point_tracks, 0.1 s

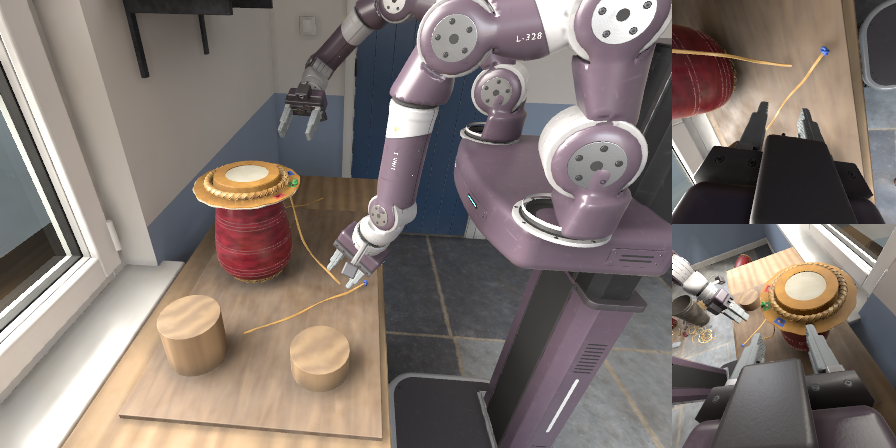R -98 -226 910, -24 87 -42, -96 -15 23, 60. L 15 103 794, -36 57 74, 72 67 -17, 44. Base. Camera 616, 2 -85 -53
0: (308.2, 95.1, 0.960)
1: (310.3, 132.4, 0.900)
2: (279.6, 129.2, 0.919)
10: (365.8, 241.3, 0.705)
11: (353.2, 281.9, 0.788)
12: (331.3, 261.0, 0.799)
base: (0.000, 0.000, 0.000)

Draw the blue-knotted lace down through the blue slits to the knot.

0: (308.1, 95.2, 0.960)
1: (310.2, 132.5, 0.901)
2: (279.5, 129.3, 0.919)
10: (342.3, 244.4, 0.715)
11: (327.5, 290.6, 0.781)
12: (308.9, 267.6, 0.801)
